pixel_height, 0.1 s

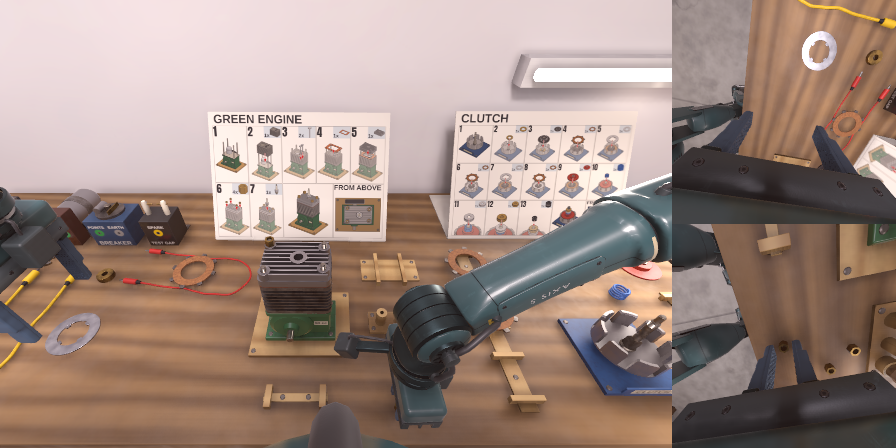R 95 480 168, -1 100 0, -4 0 100, 24. L -362 320 230, 0 100 0, 1 0 100, 84. Base. Head 0 40. Camera 506, 0 64 77, 100 0 0

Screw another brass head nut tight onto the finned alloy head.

R399403017500500500500 L054299185 B500500500 E499500
